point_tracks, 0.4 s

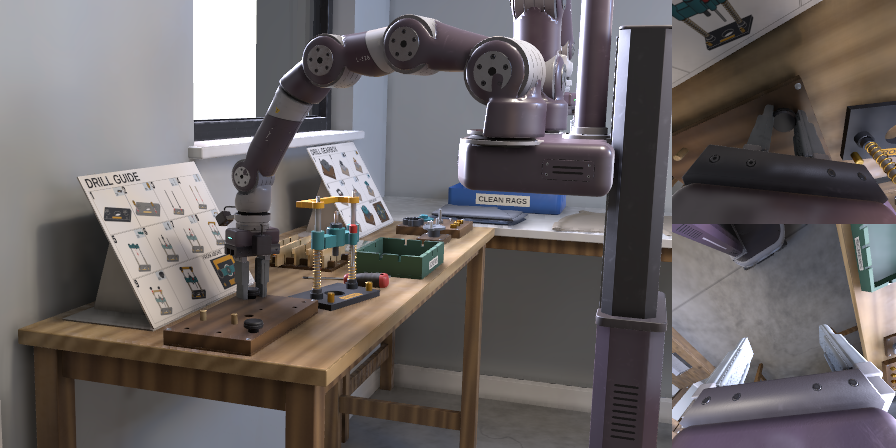R 496 -177 1934, -2 99 15, -81 -10 58, 94. L -162 129 1622, -3 99 14, 82 -6 57, 31. Base. Camera 407, 2 -99 -15
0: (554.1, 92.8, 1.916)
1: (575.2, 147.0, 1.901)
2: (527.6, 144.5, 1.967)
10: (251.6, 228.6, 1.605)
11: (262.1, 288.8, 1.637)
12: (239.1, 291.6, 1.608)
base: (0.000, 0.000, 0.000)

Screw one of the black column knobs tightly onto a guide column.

10: (251.5, 226.7, 1.605)
11: (259.8, 287.2, 1.634)
12: (241.4, 289.5, 1.611)
